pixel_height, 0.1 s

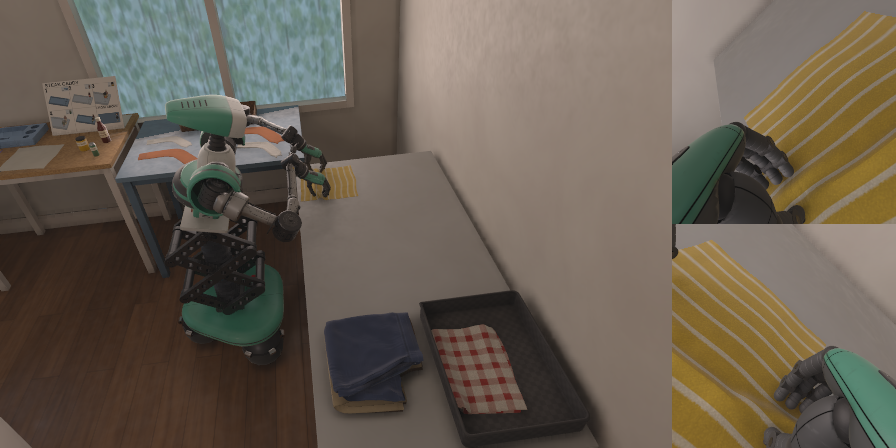R -151 1154 1686, 2 100 2, 98 -2 22, 27, tips 15 27 124, 21 69 126, 4 69 125, -13 70 122, -27 72 109. L -169 1155 1887, 1 100 0, -100 1 -4, 29, tips 15 -25 124, 21 -69 125, 4 -69 125, -13 -70 122, -28 -72 109. Base. Camera 1173, -4 62 78, 100 6 0

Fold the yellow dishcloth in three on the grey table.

R318193015500500500503t499498500i500501500m500501500r500500500l500501500 L315170014500500500501t500500500i500500500m500500500r500500500l500500500 B500500500
